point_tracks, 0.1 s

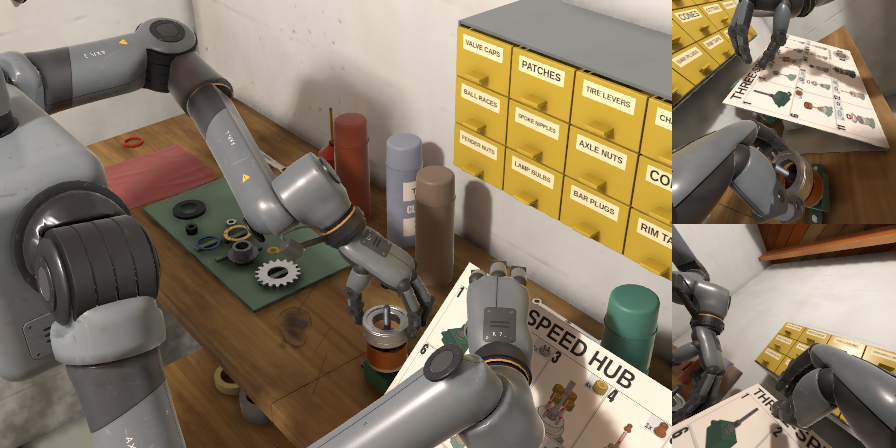R 182 94 1033, 19 2 98, 4 -100 1, 12, tips 17 32 124, 25 61 124, 6 61 124, -14 61 121. L 70 134 1196, 6 84 54, -94 -13 30, 58, tips 16 -8 123, 27 -84 125, 6 -83 125, -14 -43 56. Base. Camera 1780, -5 -84 -54
0: (485.2, 309.4, 0.915)
1: (486.0, 314.9, 1.033)
2: (487.1, 287.8, 1.033)
3: (0.017, 0.032, 0.124)
4: (0.025, 0.061, 0.124)
5: (0.006, 0.061, 0.124)
6: (-0.014, 0.061, 0.121)
10: (382.9, 248.6, 1.131)
11: (358.8, 315.1, 1.208)
12: (413.2, 324.1, 1.184)
13: (0.016, -0.008, 0.123)
14: (0.027, -0.084, 0.125)
15: (0.006, -0.083, 0.125)
16: (-0.014, -0.043, 0.056)
base: (0.000, 0.000, 0.000)

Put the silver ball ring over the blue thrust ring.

0: (484.9, 309.4, 0.915)
1: (485.7, 314.9, 1.033)
2: (486.9, 287.8, 1.033)
3: (0.017, 0.032, 0.123)
4: (0.025, 0.061, 0.125)
5: (0.006, 0.061, 0.125)
10: (383.1, 250.0, 1.132)
11: (364.0, 317.1, 1.207)
12: (408.1, 324.5, 1.187)
13: (0.017, -0.023, 0.122)
14: (0.026, -0.076, 0.125)
15: (0.006, -0.074, 0.123)
16: (-0.014, -0.043, 0.057)
